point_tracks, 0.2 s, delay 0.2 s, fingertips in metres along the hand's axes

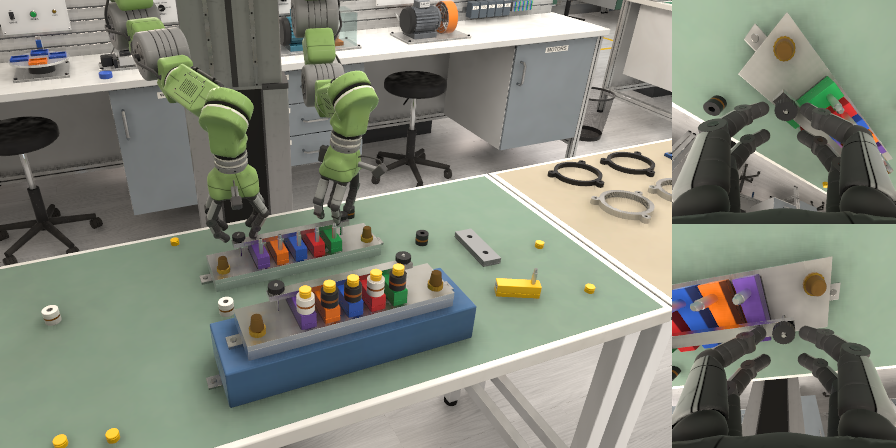R -194 9 1136, -3 77 64, -97 13 -21, 36, tips 19 -27 147, 18 25 146, -18 25 147, -18 -25 147. L -3 -28 1196, -14 81 57, -41 48 -78, 34, tips 19 25 146, 18 -25 147, -18 -25 147, -18 25 146. Base. Camera 680, 0 -85 -52
0: (231.6, 177.4, 1.060)
1: (250.7, 225.5, 1.142)
2: (222.2, 229.3, 1.130)
3 thumb: (0.019, -0.027, 0.147)
4 index: (0.018, 0.025, 0.146)
5 middle: (-0.018, 0.025, 0.147)
6 ring: (-0.018, -0.025, 0.147)
10: (341.6, 158.7, 1.128)
11: (327.9, 215.4, 1.175)
12: (338.6, 203.5, 1.217)
13 thumb: (0.019, 0.025, 0.146)
14 index: (0.018, -0.025, 0.147)
15 middle: (-0.018, -0.025, 0.147)
16 ring: (-0.018, 0.025, 0.146)
base: (0.000, 0.000, 0.000)

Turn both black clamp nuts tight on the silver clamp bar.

0: (231.7, 177.0, 1.058)
1: (248.3, 224.2, 1.144)
2: (221.5, 230.3, 1.124)
3 thumb: (0.019, -0.025, 0.147)
4 index: (0.018, 0.026, 0.147)
6 ring: (-0.018, -0.024, 0.147)
10: (342.1, 157.4, 1.125)
11: (330.1, 215.4, 1.168)
12: (336.3, 202.6, 1.213)
15 middle: (-0.018, -0.024, 0.147)
